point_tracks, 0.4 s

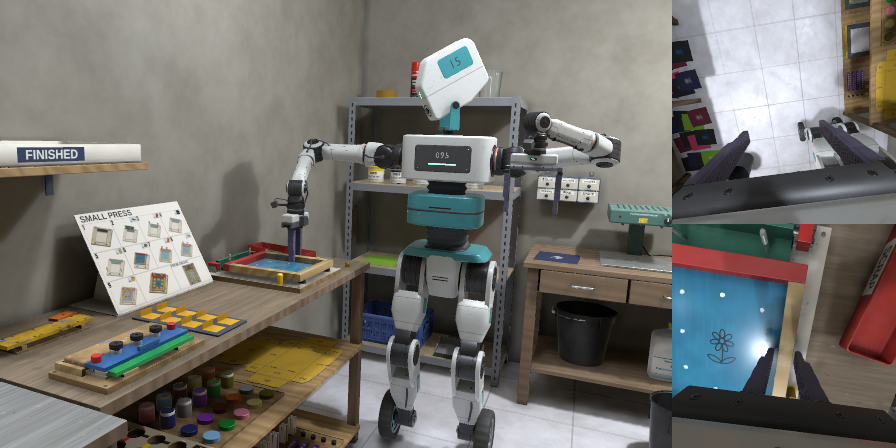R -155 124 2072, -3 99 15, 41 -12 90, 37. L 584 -43 1664, -3 99 15, -91 -9 40, 128. Base. Camera 1275, 3 -99 -15
0: (294.3, 224.5, 2.055)
1: (290.1, 257.5, 2.047)
2: (297.3, 254.9, 2.098)
10: (532.3, 168.6, 1.646)
11: (503.5, 206.7, 1.694)
12: (555.3, 210.5, 1.635)
base: (0.000, 0.000, 0.000)

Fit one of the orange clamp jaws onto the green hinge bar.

0: (294.5, 223.3, 2.054)
1: (290.3, 256.3, 2.045)
2: (297.5, 253.7, 2.097)
10: (532.4, 168.6, 1.646)
11: (503.6, 206.7, 1.694)
12: (555.4, 210.5, 1.635)
